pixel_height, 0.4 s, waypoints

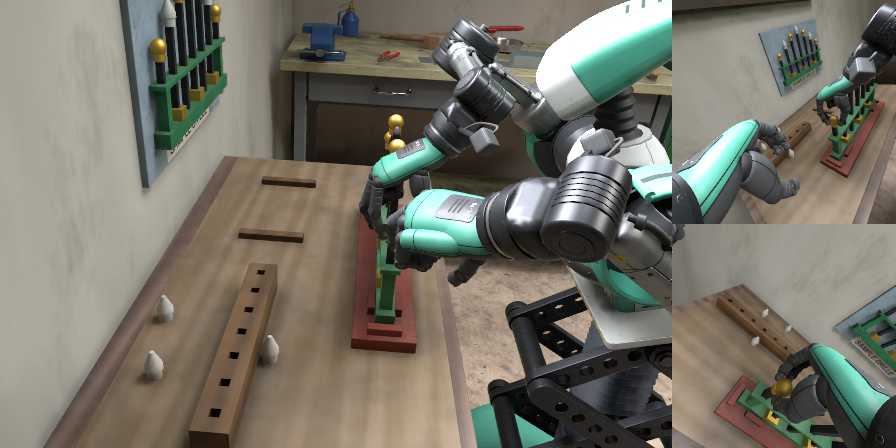R 103 413 746, 0 100 -1, -100 0 -2, 18, tips 15 28 124, 24 61 125, 6 62 125, -10 43 56, -22 42 50. L 121 336 539, 0 90 43, 81 25 -53, 42, tips 15 -18 125, 24 -76 126, 6 -75 125, -10 -40 66, -21 -39 60. Base. Camera 615, 2 48 88, 100 -5 0

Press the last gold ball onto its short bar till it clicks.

R394221212500501501513t500495500i500508500m500507500r500498504l500498504 L432260279499500500501t500500500i500500500m500500500r500500500l500500500 B500500500
